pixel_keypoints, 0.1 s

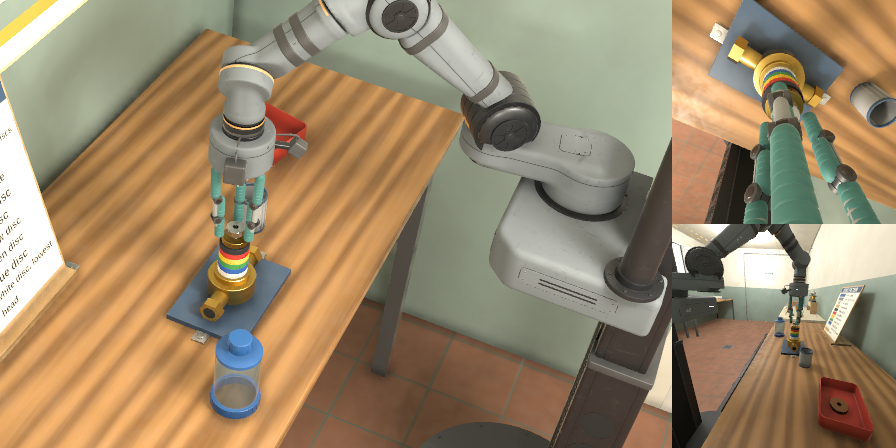R -162 2 1815, -12 74 67, -80 -47 37, 40. Camera 1394, 12 -74 -67

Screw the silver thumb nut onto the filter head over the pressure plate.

R404416500418504506382496494
